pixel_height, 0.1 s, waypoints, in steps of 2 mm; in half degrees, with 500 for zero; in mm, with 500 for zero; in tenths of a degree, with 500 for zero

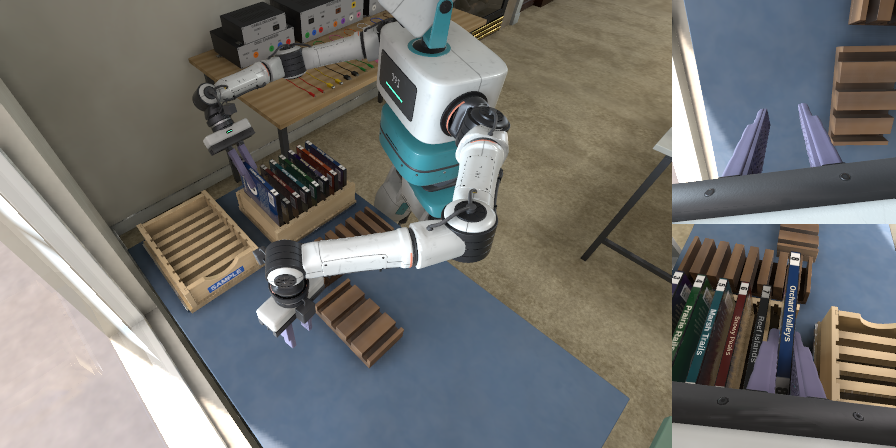R -235 750 787, 46 72 -52, -75 0 -66, 14. L -86 765 344, 0 100 0, 65 0 76, 38. Base. Camera 1693, -1 77 64, 100 1 0

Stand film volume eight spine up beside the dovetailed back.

R256187458498500498496 L297331464500500499500 B500500500
